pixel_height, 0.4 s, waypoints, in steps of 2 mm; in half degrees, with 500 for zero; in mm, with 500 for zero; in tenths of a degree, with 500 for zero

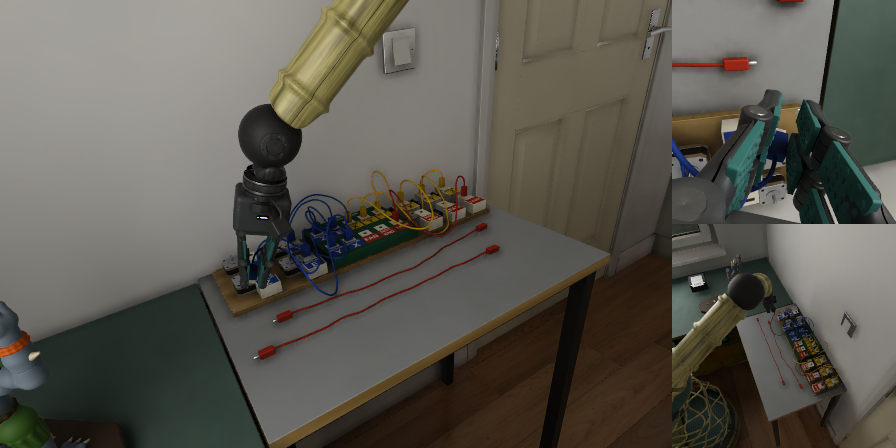R -177 355 551, -31 95 2, -93 -30 -22, 16. Base. Camera 1174, -5 46 89, 99 11 0

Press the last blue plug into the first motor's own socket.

R235243409525475479484 B500500500
